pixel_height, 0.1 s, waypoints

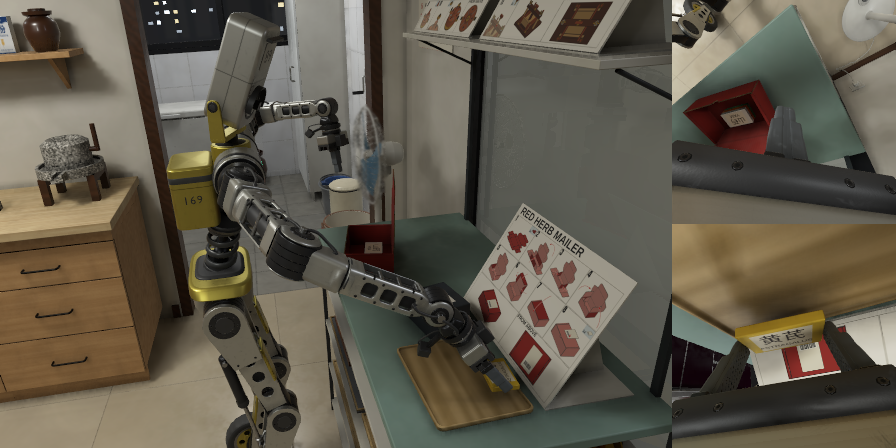R 288 704 856, 62 79 5, -8 0 100, 86. L -21 517 1703, 13 98 -15, 61 4 79, 0. Base. Camera 754, -2 39 92, 100 6 0

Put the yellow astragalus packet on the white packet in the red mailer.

R472321106501500501494 L337168237500500499500 B500500500
